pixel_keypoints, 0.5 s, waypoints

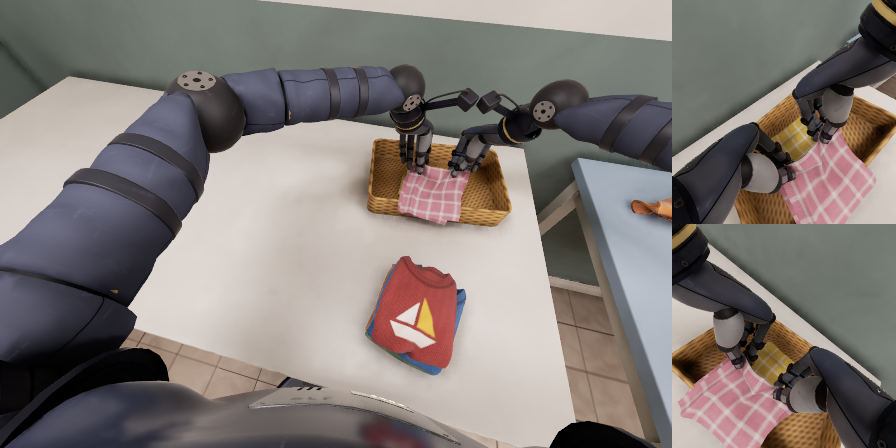R 279 -124 624, -26 71 66, -7 -69 72, 0, tips 18 43 125, 22 56 127, 5 50 127, -13 47 122, -28 49 109. L 201 -137 633, 16 78 61, -43 61 -67, 0, tips 16 -37 125, 22 -51 126, 4 -51 126, -12 -43 120, -27 -49 109. Base. Head 8 56. Camera 554, 0 -56 -83

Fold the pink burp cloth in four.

R649344523618420522615413521t502534482i497477490m500488493r500500500 L584334523581413519583405525t504463481i497522490m500510495r500500499l500500500 B500500500
